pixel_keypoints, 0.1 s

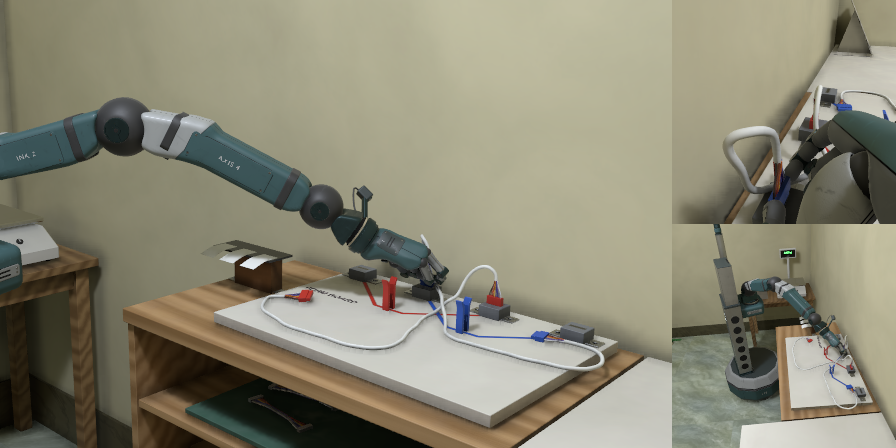R 162 102 1529, 47 63 62, 74 11 -66, 13, tips 19 28 107, 17 66 108, 7 45 63. Base. Camera 505, 2 -97 -24

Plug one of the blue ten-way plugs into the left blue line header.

R562525501586586498595588504t500525486i505476486m500500500 B500500500
